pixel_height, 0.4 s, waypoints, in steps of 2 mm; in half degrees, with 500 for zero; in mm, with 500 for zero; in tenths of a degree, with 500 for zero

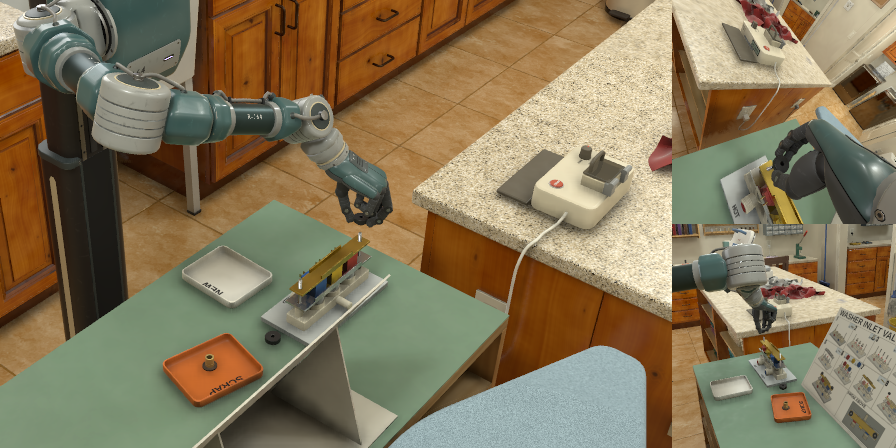R 99 1050 1445, 0 100 1, 100 0 -3, 18, tips 15 30 124, 24 62 125, 6 63 125, -10 43 56, -22 42 50. Base. Camera 2045, 3 59 80, 100 -5 0

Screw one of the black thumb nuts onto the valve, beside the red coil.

R360218495500499500485t502514496i499493498m500494498r500500500l501500500 B500500500
